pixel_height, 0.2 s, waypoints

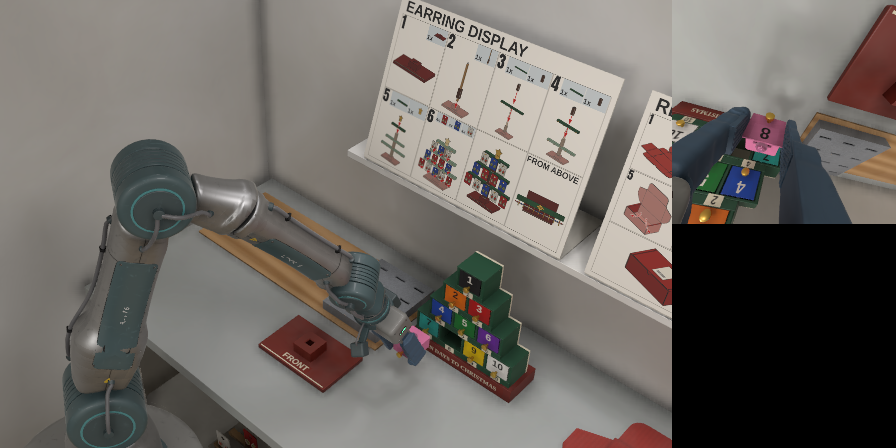R 105 1199 1171, 30 89 34, -73 -1 69, 42. Base. Camera 1277, 0 62 78, 100 0 0

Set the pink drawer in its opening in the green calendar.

R409351072499500500496 B500500500
